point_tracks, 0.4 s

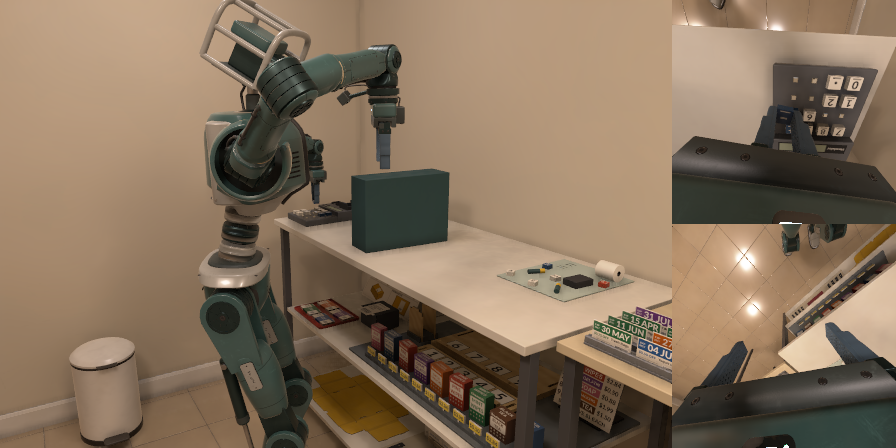R 102 -140 1225, 2 97 24, 1 -25 97, 110. L -82 -101 2268, 2 97 23, -32 -21 92, 21. Base. Camera 562, -2 -97 -24
0: (382.0, 102.3, 1.196)
1: (384.1, 162.8, 1.162)
2: (379.9, 154.8, 1.288)
10: (313.8, 168.3, 2.241)
11: (313.3, 197.0, 2.287)
12: (316.2, 198.7, 2.249)
base: (0.000, 0.000, 0.000)

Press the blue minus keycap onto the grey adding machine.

0: (382.1, 102.4, 1.196)
1: (384.3, 162.8, 1.162)
2: (380.0, 154.8, 1.288)
10: (311.5, 177.2, 2.263)
11: (310.7, 205.8, 2.305)
12: (314.1, 207.1, 2.277)
